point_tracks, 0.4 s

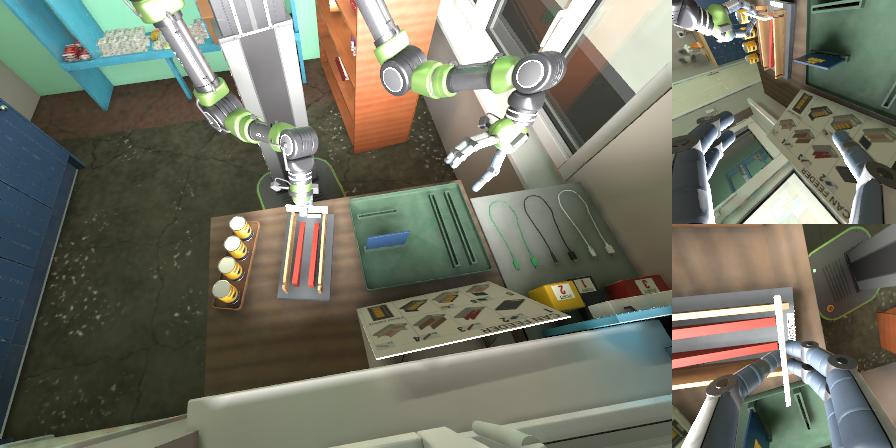R -92 -54 924, 1 37 93, 4 -93 36, 1, tips 0 -10 145, 12 8 146, -12 8 147. L 309 -120 711, -65 69 31, 70 39 59, 109, tips 0 64 146, 12 -62 147, -12 -62 147. Base. Camera 1734, -4 -44 -90
0: (300.4, 186.9, 0.812)
1: (304.9, 208.5, 0.920)
2: (305.4, 202.4, 0.928)
3: (0.000, -0.010, 0.145)
4: (0.012, 0.008, 0.146)
5: (-0.012, 0.008, 0.147)
10: (507.6, 132.3, 0.673)
11: (477.1, 184.9, 0.749)
12: (452.8, 158.1, 0.672)
13: (0.000, 0.064, 0.146)
14: (0.012, -0.062, 0.147)
15: (-0.012, -0.062, 0.147)
base: (0.000, 0.000, 0.000)

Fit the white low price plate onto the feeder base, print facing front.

0: (301.3, 188.4, 0.820)
1: (305.6, 209.6, 0.928)
2: (306.1, 203.8, 0.935)
3: (0.000, 0.003, 0.140)
4: (0.012, -0.001, 0.142)
5: (-0.012, -0.002, 0.143)
10: (507.5, 132.3, 0.673)
11: (477.0, 184.9, 0.749)
12: (452.6, 158.0, 0.672)
14: (0.012, -0.063, 0.147)
